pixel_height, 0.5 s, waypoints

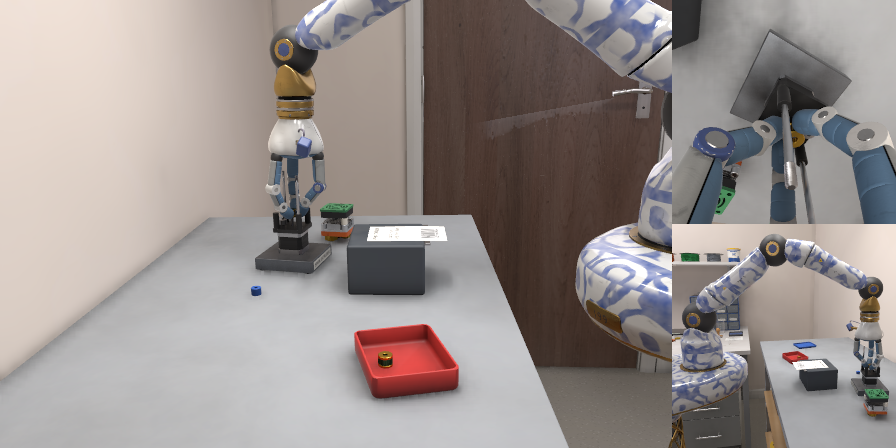R -74 226 945, -4 100 2, -95 -5 31, 10, tips 0 -6 146, 14 8 146, -15 7 146. Base. Camera 322, -1 26 97, 100 4 0

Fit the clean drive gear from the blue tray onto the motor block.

R296217080500500500490t500500500i498500499m502498499 B500500500
